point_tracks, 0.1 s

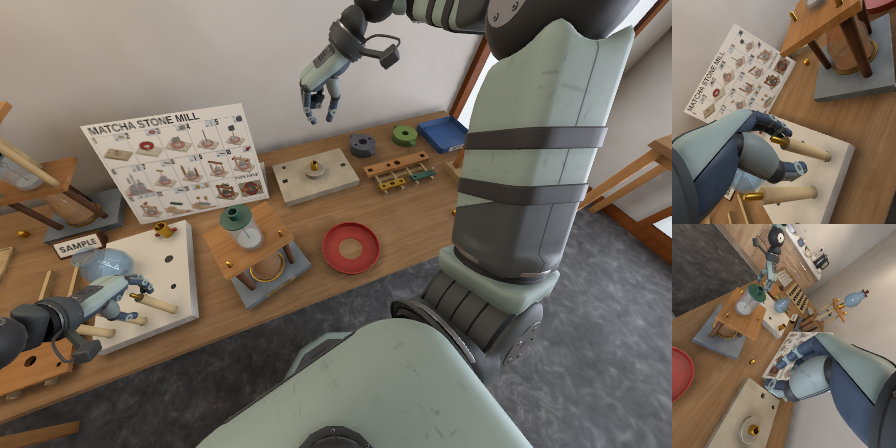R -30 -217 457, 0 54 84, -96 22 -14, 10, tips 13 23 105, 13 55 105, 5 36 62, -8 34 55. L -410 162 466, 0 54 84, -4 84 -54, 37, tips 12 -14 105, 20 -64 106, 5 -64 106, -9 -34 56. Base. Head -32 57. Camera 629, 0 -54 -84
0: (316.1, 45.9, 0.355)
1: (327.2, 115.6, 0.459)
2: (313.0, 117.9, 0.454)
3: (0.013, 0.023, 0.105)
4: (0.013, 0.055, 0.105)
5: (0.005, 0.036, 0.062)
6: (-0.008, 0.034, 0.055)
10: (83.5, 282.6, 0.365)
11: (130.8, 315.5, 0.451)
12: (144.9, 287.2, 0.482)
13: (0.012, -0.014, 0.105)
14: (0.020, -0.064, 0.106)
15: (0.005, -0.064, 0.106)
16: (-0.009, -0.034, 0.056)
base: (0.000, 0.000, 0.000)
head: (-0.551, 0.999)

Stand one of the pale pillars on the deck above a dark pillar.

0: (316.2, 45.8, 0.355)
1: (327.2, 115.6, 0.459)
2: (313.1, 117.8, 0.454)
4: (0.012, 0.054, 0.105)
5: (0.005, 0.036, 0.063)
10: (86.7, 283.8, 0.370)
11: (133.0, 316.2, 0.455)
12: (146.8, 288.2, 0.486)
15: (0.006, -0.064, 0.106)
16: (-0.009, -0.034, 0.055)
head: (-0.548, 1.000)
